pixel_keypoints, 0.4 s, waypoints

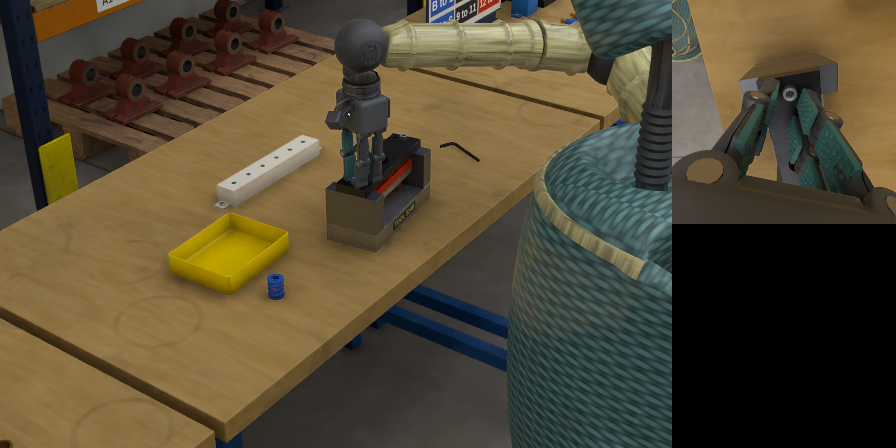R 46 -91 1935, 2 86 51, -56 -42 72, 22. Base. Camera 1051, -3 -86 -51

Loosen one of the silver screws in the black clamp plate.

R525327500529426503521416498 B500500500
